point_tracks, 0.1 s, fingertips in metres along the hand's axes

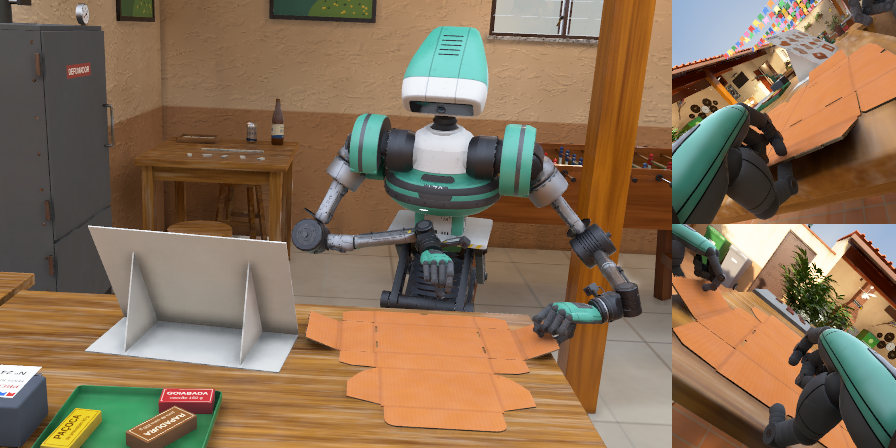R 272 181 1816, 1 95 -31, 10 -31 -94, 31, tips 16 16 107, 16 79 107, 7 44 74, -10 40 66, -21 39 60. L 465 266 1650, -61 79 7, 76 55 35, 0, tips 18 -37 105, 19 -57 107, 6 -45 63, -10 -42 56, -22 -41 51. Base. Camera 1461, 4 -96 -26
0: (441.1, 249.3, 1.854)
1: (441.6, 297.8, 1.840)
2: (446.4, 293.3, 1.792)
3 thumb: (0.016, 0.016, 0.107)
4 index: (0.016, 0.079, 0.107)
5 middle: (0.007, 0.044, 0.074)
6 ring: (-0.010, 0.040, 0.066)
7 little: (-0.021, 0.039, 0.060)
10: (573.8, 298.7, 1.642)
11: (543.5, 342.6, 1.653)
12: (537.6, 338.2, 1.646)
13 thumb: (0.018, -0.037, 0.105)
14 index: (0.019, -0.057, 0.107)
15 middle: (0.006, -0.045, 0.063)
16 ring: (-0.010, -0.042, 0.056)
17 little: (-0.022, -0.041, 0.051)
base: (0.000, 0.000, 0.000)

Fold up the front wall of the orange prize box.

0: (441.2, 249.3, 1.854)
1: (441.7, 297.8, 1.840)
2: (446.5, 293.3, 1.792)
3 thumb: (0.017, 0.015, 0.107)
4 index: (0.016, 0.079, 0.108)
6 ring: (-0.011, 0.040, 0.066)
10: (584.1, 299.4, 1.639)
11: (553.4, 343.2, 1.653)
12: (547.5, 338.8, 1.646)
13 thumb: (0.019, -0.043, 0.102)
14 index: (0.020, -0.051, 0.105)
15 middle: (0.006, -0.045, 0.062)
16 ring: (-0.011, -0.042, 0.056)
17 little: (-0.021, -0.041, 0.051)
